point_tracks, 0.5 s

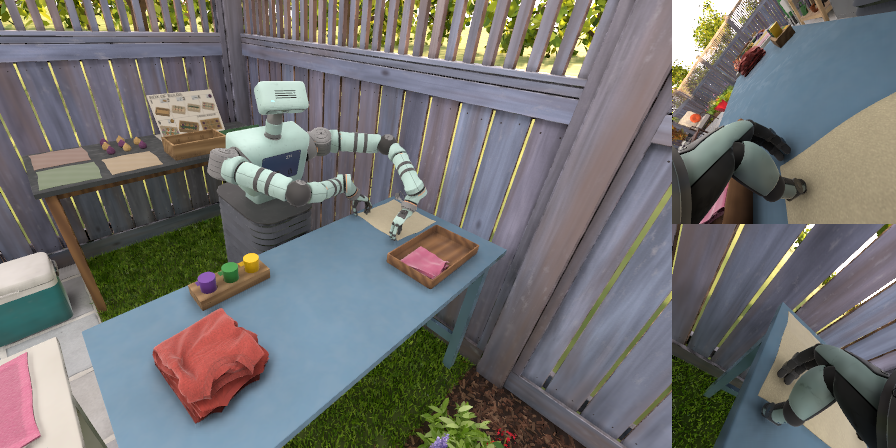R 115 -52 1530, 0 84 55, 89 -25 38, 36, tips 12 15 104, 18 64 105, 3 64 105. L 251 46 1385, -4 85 53, 59 -41 70, 37, tips 12 -15 105, 18 -64 105, 3 -64 105. Base. Camera 775, 4 -85 -53
0: (361.1, 188.4, 1.464)
1: (354.7, 213.1, 1.519)
2: (365.2, 210.3, 1.540)
3: (0.012, 0.015, 0.104)
4: (0.018, 0.064, 0.105)
5: (0.003, 0.064, 0.105)
10: (399.2, 209.1, 1.321)
11: (398.1, 231.1, 1.405)
12: (391.8, 237.0, 1.365)
13: (0.012, -0.015, 0.105)
14: (0.018, -0.064, 0.105)
15: (0.003, -0.064, 0.105)
base: (0.000, 0.000, 0.000)

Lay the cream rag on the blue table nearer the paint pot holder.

0: (362.0, 188.9, 1.467)
1: (357.3, 213.0, 1.526)
2: (364.2, 211.1, 1.540)
3: (0.013, 0.020, 0.104)
4: (0.018, 0.059, 0.105)
5: (0.003, 0.060, 0.105)
10: (399.9, 209.4, 1.325)
11: (398.1, 231.9, 1.405)
12: (393.1, 236.5, 1.374)
13: (0.013, -0.022, 0.105)
14: (0.018, -0.059, 0.105)
15: (0.003, -0.059, 0.105)
